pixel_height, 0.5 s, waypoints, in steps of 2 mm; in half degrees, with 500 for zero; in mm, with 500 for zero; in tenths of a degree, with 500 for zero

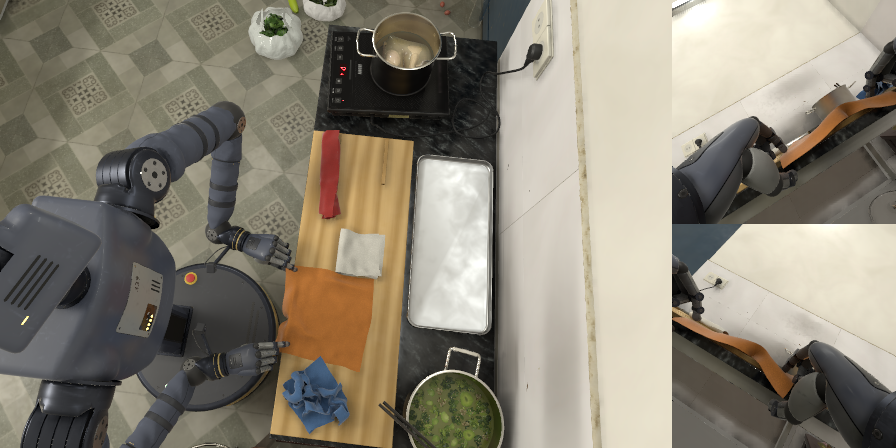R -135 1257 71, 82 53 22, 53 -85 5, 29, tips 15 17 124, 15 77 125, 6 44 74, -10 40 66, -21 39 60. L -115 1251 274, 77 53 -36, -50 85 17, 17, tips 15 -24 125, 15 -69 125, 7 -44 74, -10 -40 66, -22 -39 59. Base. Camera 2007, 1 95 31, 100 -1 0

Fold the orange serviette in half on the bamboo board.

R277345376500500500491t500507500i500495500m500500499r500500500l500500500 L287267380500500500491t500493500i500505500m500500499r500501499l500500500 B500500500
